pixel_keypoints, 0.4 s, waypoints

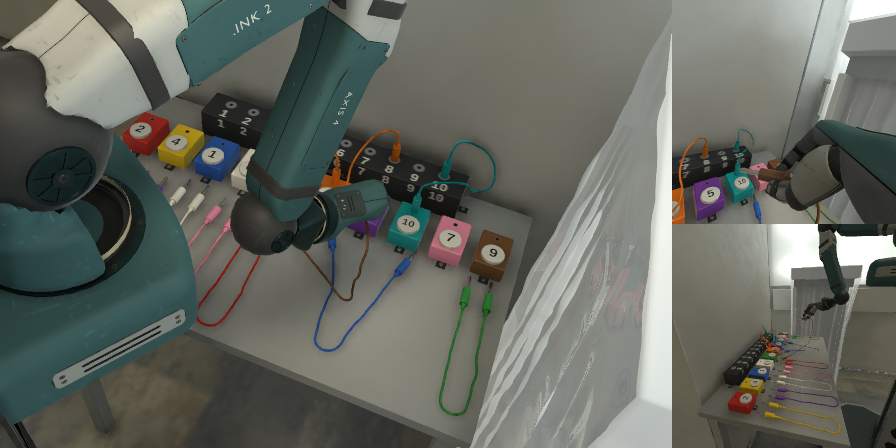R 35 -22 968, 6 12 99, 96 -27 -2, 2, tips 15 35 124, 16 59 125, 7 44 63. Base. Camera 1653, 9 -66 -75

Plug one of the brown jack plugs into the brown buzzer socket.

R556539490568601471578592471t501514495i502486495m500500500
